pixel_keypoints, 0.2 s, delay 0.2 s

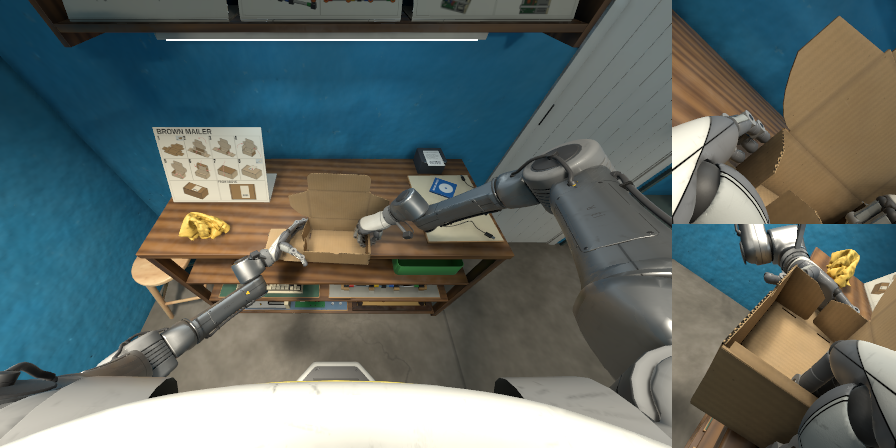R 114 70 832, 0 61 79, -100 -7 5, 6, tips 17 39 134, 25 61 135, 6 62 135, -11 64 131. L -93 62 810, 100 4 5, 0 79 -62, 104, tips 6 36 117, 25 -139 115, 7 -139 116, -12 -137 114. Base. Head 0 52. Camera 1543, 0 -61 -79

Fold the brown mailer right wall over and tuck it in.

R533497501531527501527526500t497507498i499499499m500500500r500500500 L443517521473542513478501511t500504497i500497497m500497497r500496495 B500500500
